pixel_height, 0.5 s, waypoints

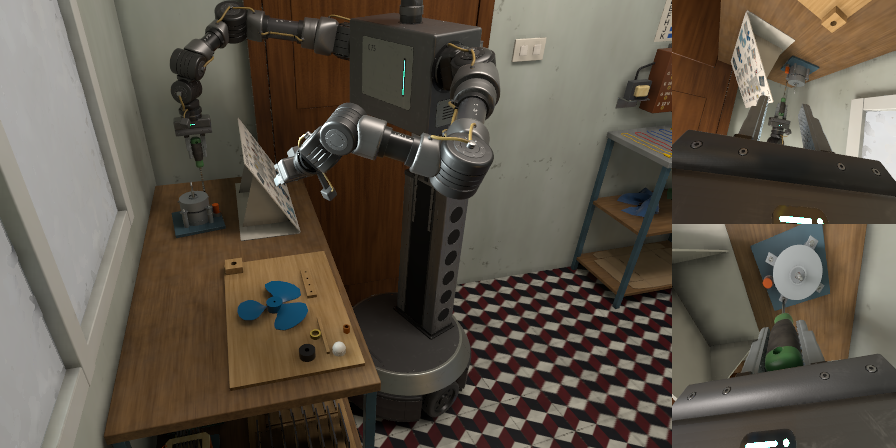R -458 613 1466, 0 100 0, -96 0 -28, 33. L -126 515 1069, -45 62 64, -82 0 -57, 40. Base. Camera 842, -1 52 86, 100 2 0

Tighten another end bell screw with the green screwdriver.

R197155222500509500487 L287178327500500500500 B500500500
